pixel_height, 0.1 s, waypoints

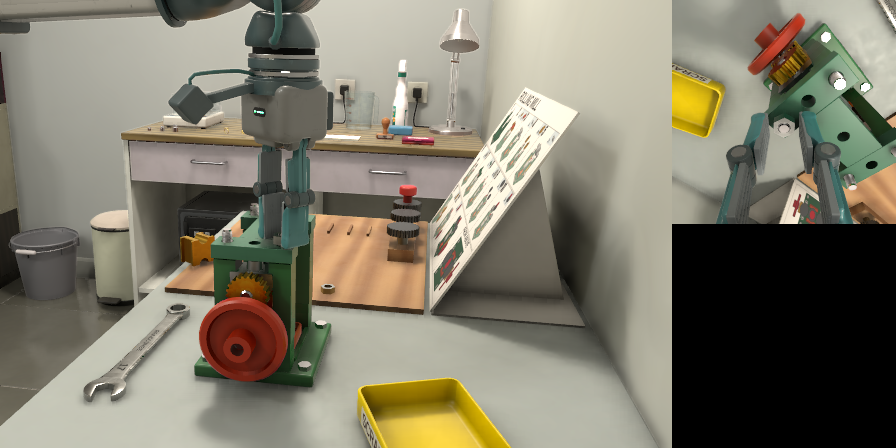R -46 172 578, 0 100 0, -64 0 77, 25. Base. Camera 336, 1 28 96, 100 -3 0

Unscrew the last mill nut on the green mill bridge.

R282226163500499500475 B500500500
